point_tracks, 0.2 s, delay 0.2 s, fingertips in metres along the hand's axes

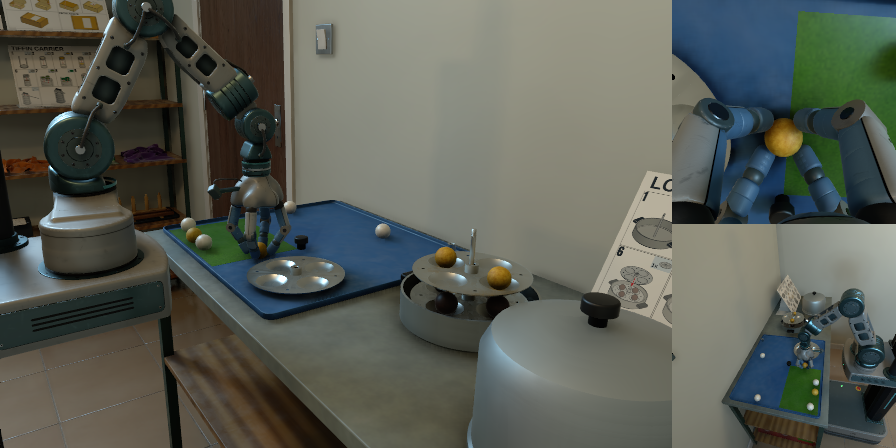R -167 48 1185, -1 96 29, 14 -29 95, 34, tips 0 -27 158, 26 0 158, 0 26 158, -26 0 157. Base. Camera 1243, 1 -96 -29
0: (256.2, 191.4, 1.150)
1: (254.4, 249.5, 1.159)
2: (261.3, 241.5, 1.210)
3 thumb: (0.000, -0.027, 0.158)
4 index: (0.026, 0.000, 0.158)
5 middle: (0.000, 0.026, 0.158)
6 ring: (-0.026, 0.000, 0.157)
base: (0.000, 0.000, 0.000)

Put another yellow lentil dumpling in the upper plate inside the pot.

0: (256.8, 190.6, 1.148)
1: (256.1, 247.5, 1.165)
2: (260.9, 242.0, 1.200)
3 thumb: (0.000, -0.022, 0.156)
4 index: (0.019, 0.000, 0.155)
5 middle: (0.000, 0.020, 0.155)
6 ring: (-0.021, 0.000, 0.155)
